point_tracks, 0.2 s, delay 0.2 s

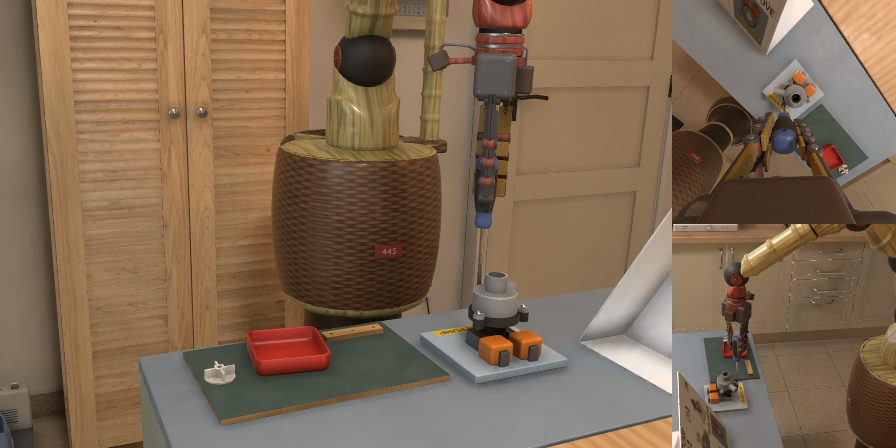R 212 -55 1023, -2 96 27, -29 25 -92, 30. Base. Camera 445, 2 -97 -26
0: (494.2, 96.3, 0.991)
1: (489.1, 179.8, 1.047)
2: (485.4, 187.0, 1.000)
base: (0.000, 0.000, 0.000)

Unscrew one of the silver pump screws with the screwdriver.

0: (492.9, 97.7, 0.998)
1: (475.2, 181.9, 1.044)
2: (497.7, 186.9, 1.013)
